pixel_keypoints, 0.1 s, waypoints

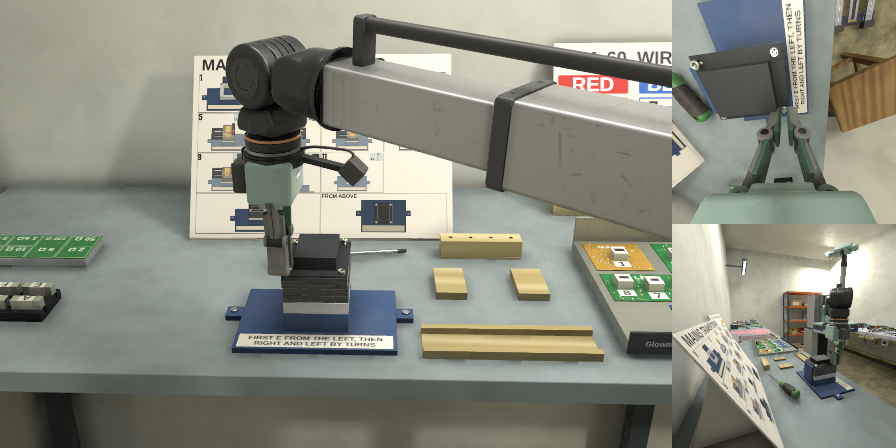R -67 43 880, 2 91 41, -16 41 -90, 8. Base. Camera 505, -2 -91 -41

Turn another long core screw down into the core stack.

R438414495439545498448563494 B500500500
